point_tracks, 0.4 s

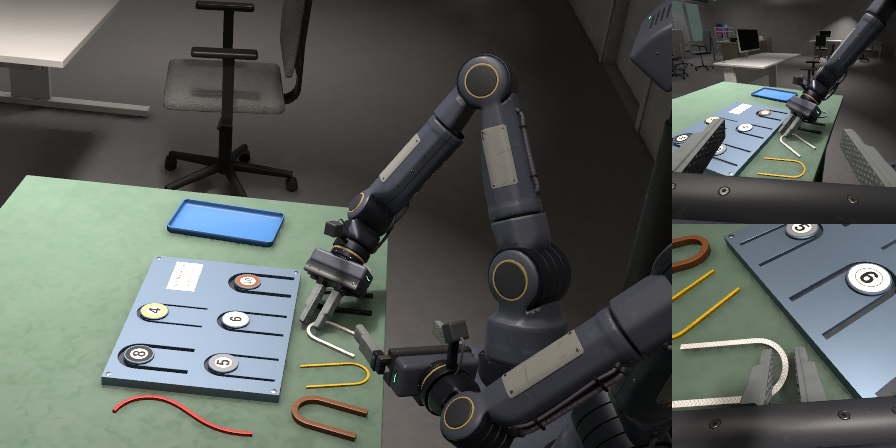R -41 168 1730, -48 84 -27, -83 -32 45, 19. L 90 151 1361, -35 -41 84, 92 -1 38, 110. Camera 989, 8 -88 -48
0: (344.0, 261.0, 1.763)
1: (320.8, 322.9, 1.721)
2: (302.6, 314.8, 1.739)
10: (438.2, 379.1, 1.260)
11: (441.7, 329.7, 1.386)
12: (357.1, 334.2, 1.336)

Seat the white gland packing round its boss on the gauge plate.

0: (344.0, 260.9, 1.763)
1: (316.4, 320.9, 1.726)
2: (307.0, 316.7, 1.735)
